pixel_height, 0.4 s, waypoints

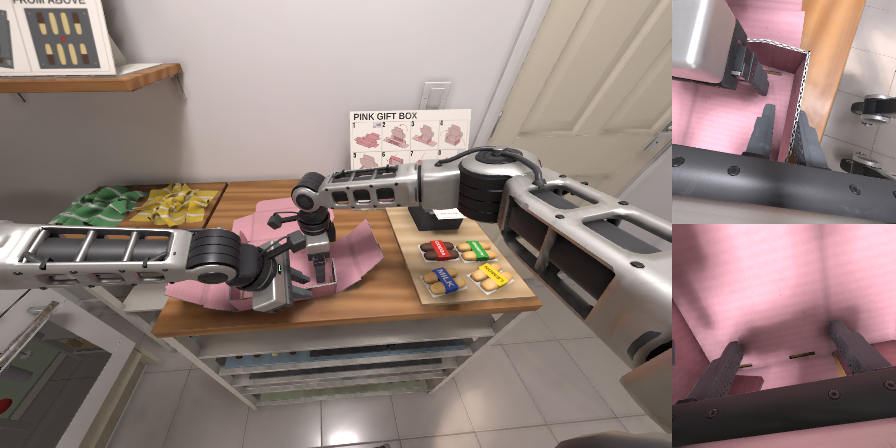R -47 450 360, 0 100 0, -20 0 98, 95. L -66 409 260, 47 83 30, 19 23 -95, 20. Base. Head -10 42. Camera 464, 0 67 74, 100 0 0

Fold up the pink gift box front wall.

R317262009500500500501 L304290045476500496480 B500500500
